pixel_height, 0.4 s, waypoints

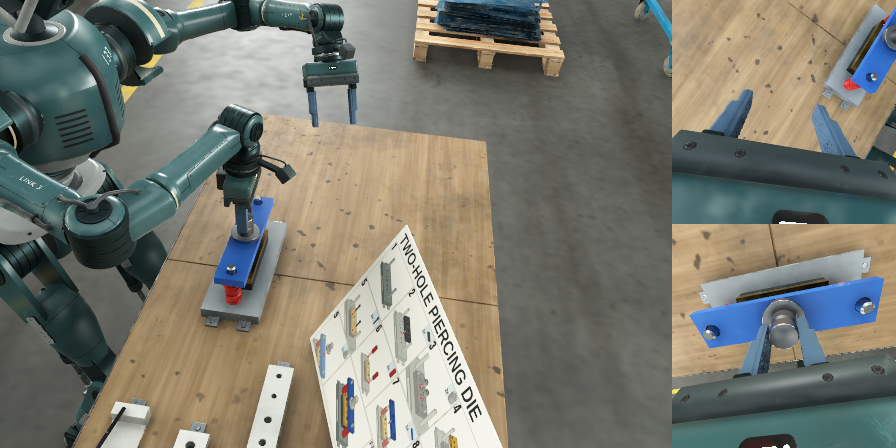R -130 787 905, 0 100 0, -10 0 -100, 31. L 36 713 1155, 13 84 -53, -97 0 -24, 72. Base. Camera 925, 4 66 75, 100 -6 0

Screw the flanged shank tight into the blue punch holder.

R245219138501540500470 L333119212
